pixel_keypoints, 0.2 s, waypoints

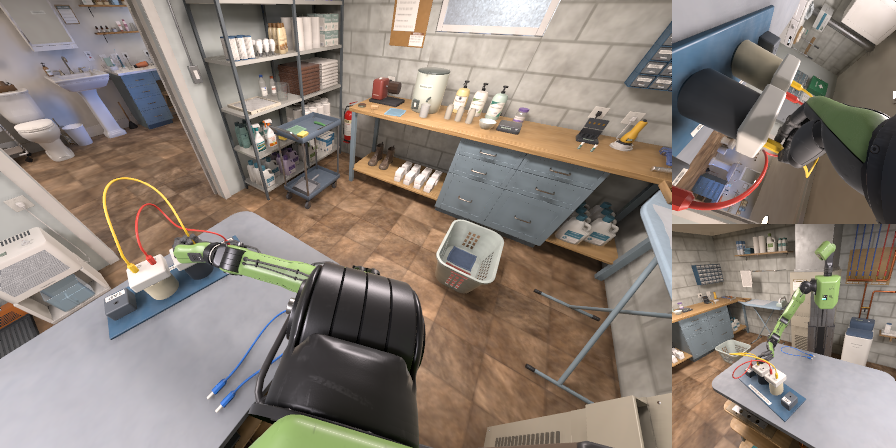R -468 51 715, -53 -48 69, -85 34 -41, 5, tips 9 36 124, 25 58 126, 7 54 127, -10 41 62. Base. Head -77 44. Camera 695, 0 -72 -70

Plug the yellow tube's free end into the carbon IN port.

R356553493355518489350520495t507520493i497488496m498487494r500500499 B500500500
